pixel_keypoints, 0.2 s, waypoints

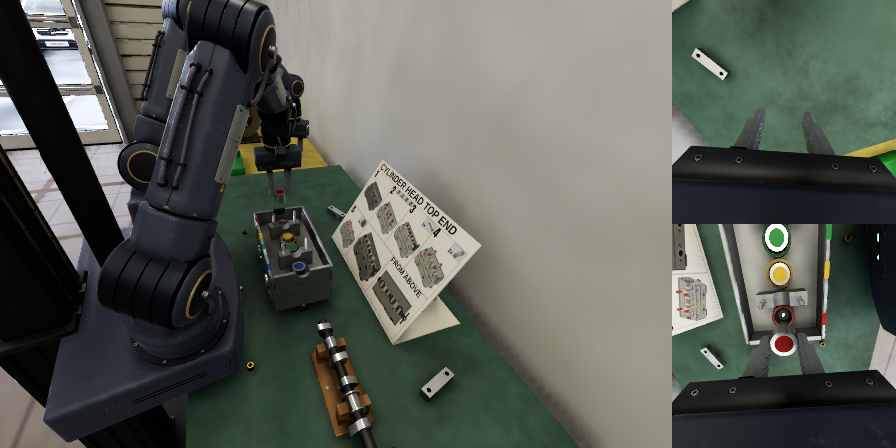R -153 -91 833, -5 82 58, -94 16 -31, 32. L -152 -236 1052, -5 81 58, -99 -13 10, 46. Base. Camera 629, 5 -81 -58

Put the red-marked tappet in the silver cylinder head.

R442403523451462518437465523 L454344500446395500465398500 B500500500
